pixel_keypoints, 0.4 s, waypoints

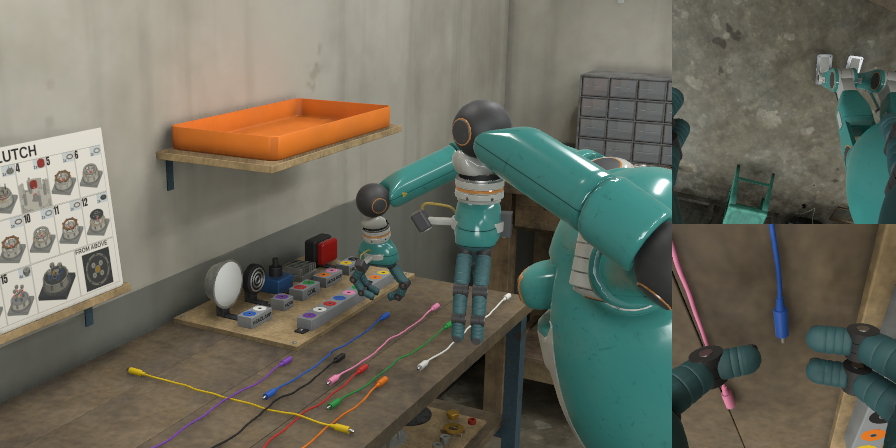R 101 163 2074, 10 90 41, -87 -12 48, 27, tips 0 -23 129, 12 21 130, -12 21 130. L 177 111 1216, 0 96 26, 25 -26 93, 126, tips 0 75 145, 12 -74 147, -12 -74 147. Base. Camera 752, 0 -96 -26

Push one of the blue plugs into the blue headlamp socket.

R539562504553637504536632503t500500500i500500500m500500500 L640492500 B500500500
